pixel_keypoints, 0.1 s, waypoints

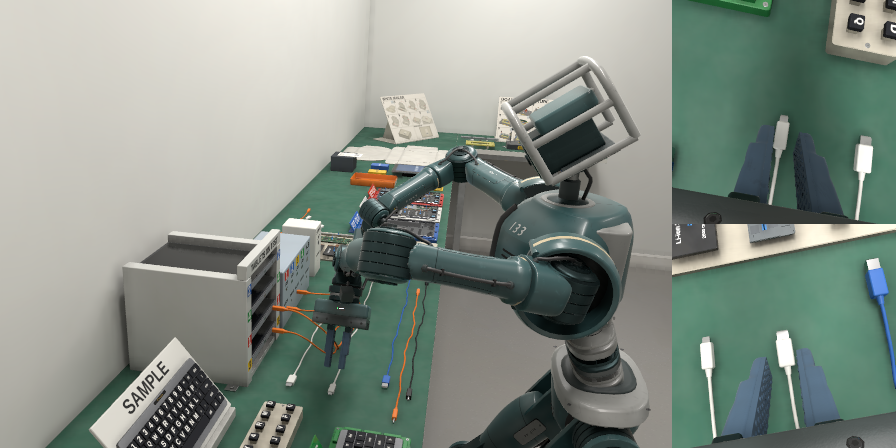R 109 111 1786, 5 67 74, 99 7 -14, 22. L -2 279 1271, -15 97 -20, -97 -11 22, 18. Base. Camera 1544, 4 -95 -31

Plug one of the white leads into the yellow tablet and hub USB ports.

R536518504530558504545560503 L506617500489703500507707501 B501500500
